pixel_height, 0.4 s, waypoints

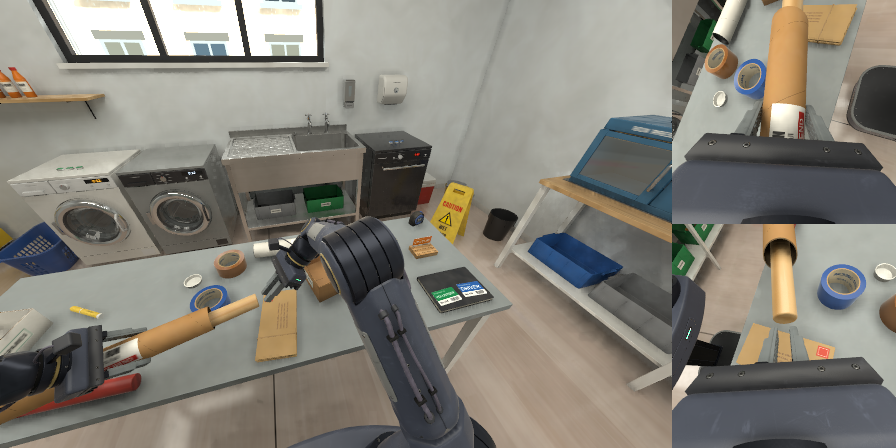R -190 532 387, -63 69 -37, -51 0 86, 16. L -442 526 242, 40 70 59, 46 40 -79, 59. Base. Camera 674, 0 60 80, 100 0 0

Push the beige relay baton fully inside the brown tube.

R266293142500500500484 L139346148500500500490 B500500500
